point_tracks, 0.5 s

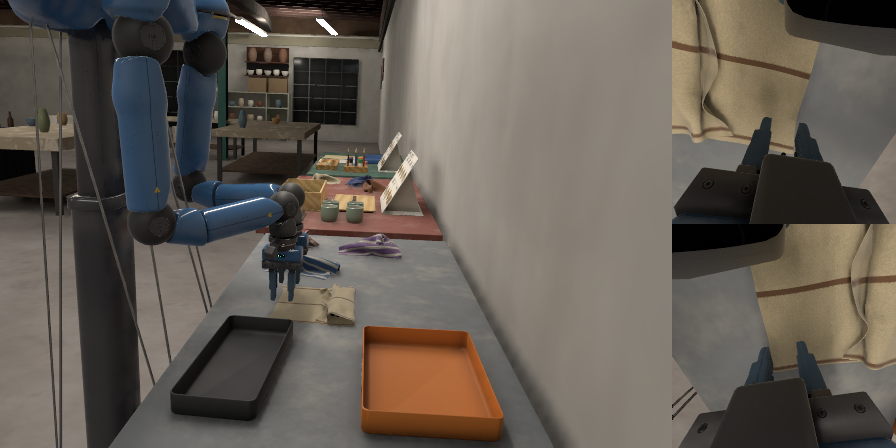R -134 176 1435, -3 97 22, 100 4 -5, 33. L -126 146 1567, -3 97 22, -100 -4 5, 32. Base. Camera 1342, 4 -97 -22
0: (281.9, 247.2, 1.408)
1: (270.8, 293.3, 1.436)
2: (291.8, 294.3, 1.434)
10: (289.3, 234.0, 1.541)
11: (279.1, 276.4, 1.569)
12: (298.3, 277.4, 1.566)
base: (0.000, 0.000, 0.000)

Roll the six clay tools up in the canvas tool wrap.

0: (281.5, 247.5, 1.409)
1: (270.2, 293.6, 1.436)
2: (291.2, 294.7, 1.434)
10: (288.6, 234.2, 1.541)
11: (278.3, 276.6, 1.569)
12: (297.5, 277.6, 1.567)
